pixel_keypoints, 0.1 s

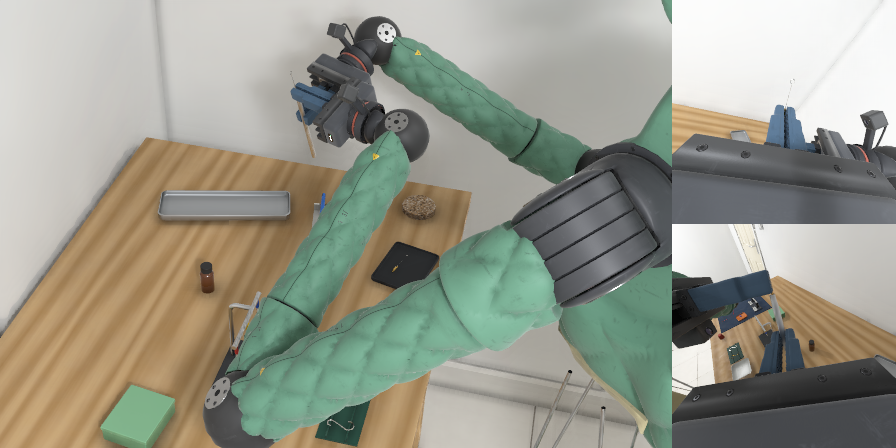R -52 -191 1704, -62 70 -36, -77 -43 48, 7. L -60 -222 1642, -79 -40 47, 59 -71 38, 3. Camera 2053, 3 -78 -63

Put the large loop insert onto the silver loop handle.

R511272500474340501466334499 L509355494469296499457311500
